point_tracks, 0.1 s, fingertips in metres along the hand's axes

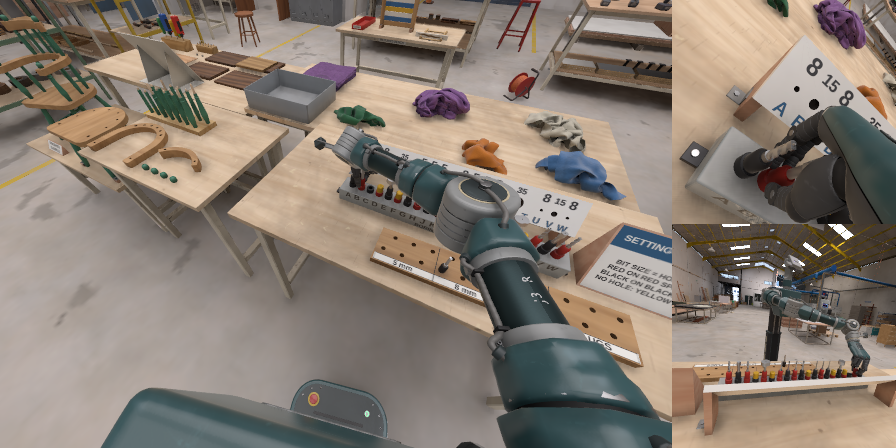R 84 -145 780, 7 62 78, 46 -71 53, 14, tips 15 30 125, 24 56 125, 6 62 125, -10 43 56, -22 42 51. Base. Camera 614, 0 -61 -79
0: (360.9, 147.7, 0.686)
1: (358.2, 182.5, 0.771)
2: (362.3, 176.2, 0.789)
3 thumb: (0.015, 0.030, 0.125)
4 index: (0.024, 0.056, 0.125)
5 middle: (0.006, 0.062, 0.125)
6 ring: (-0.010, 0.043, 0.056)
7 little: (-0.022, 0.042, 0.051)
base: (0.000, 0.000, 0.000)

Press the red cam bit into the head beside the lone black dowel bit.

0: (361.1, 145.4, 0.679)
1: (357.9, 181.3, 0.762)
2: (362.9, 173.8, 0.784)
3 thumb: (0.015, 0.025, 0.125)
4 index: (0.024, 0.063, 0.125)
5 middle: (0.007, 0.066, 0.125)
